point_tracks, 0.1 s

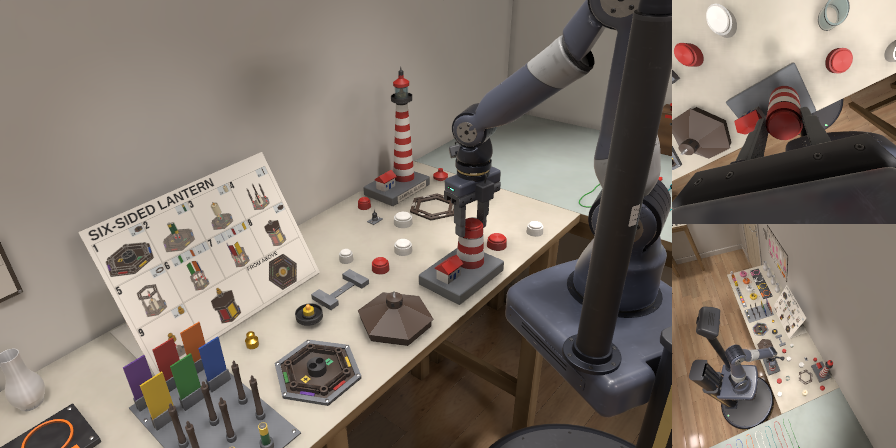R 284 3 1206, 9 86 51, 85 -33 41, 49. Base. Camera 772, -8 -85 -52
0: (472.0, 173.3, 1.145)
1: (457.6, 230.2, 1.192)
2: (482.2, 219.3, 1.221)
base: (0.000, 0.000, 0.000)

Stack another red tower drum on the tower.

0: (472.1, 174.8, 1.147)
1: (459.5, 230.8, 1.196)
2: (480.5, 221.4, 1.220)
